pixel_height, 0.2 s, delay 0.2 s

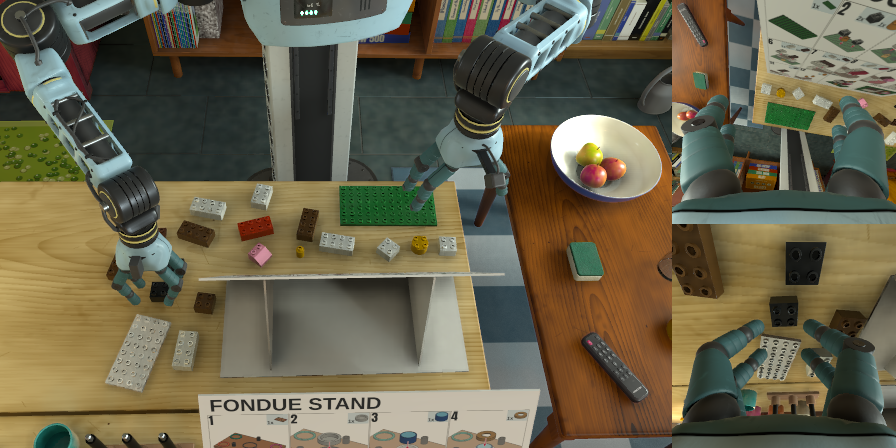R -280 952 499, 0 98 -21, 100 0 -1, 40, tips 19 -28 131, 19 28 131, -19 28 131, -19 -28 131. L 202 711 553, 0 100 0, -97 0 -23, 112, tips 19 66 131, 19 -66 131, -19 -66 131, -19 66 131. Base. Camera 1001, 3 83 56, 100 -4 0

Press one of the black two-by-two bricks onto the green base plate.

R156294031500497500500t500500500i500500500m500500500r500500500 L455185290
